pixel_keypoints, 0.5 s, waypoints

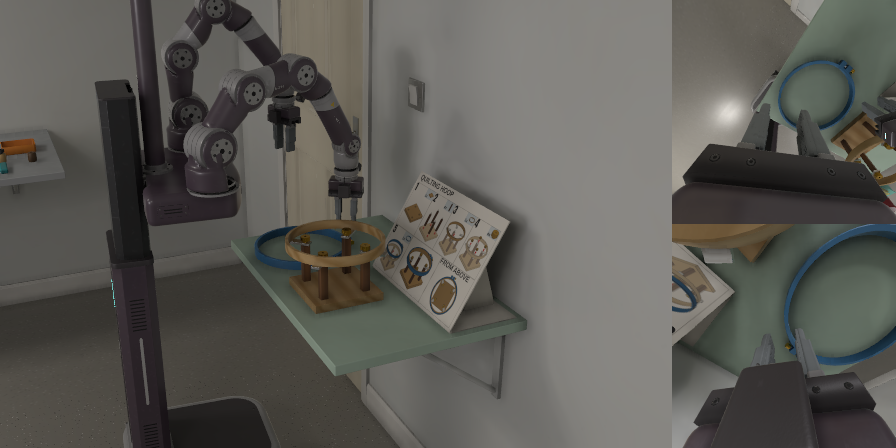R 29 -15 2345, 0 93 36, -99 -6 16, 32. L -154 -235 2457, 0 93 36, 73 25 -64, 39. Base. Camera 972, -1 -93 -37

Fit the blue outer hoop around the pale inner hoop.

R508453522515512523500511521 L447324500455385500442380500 B500500500
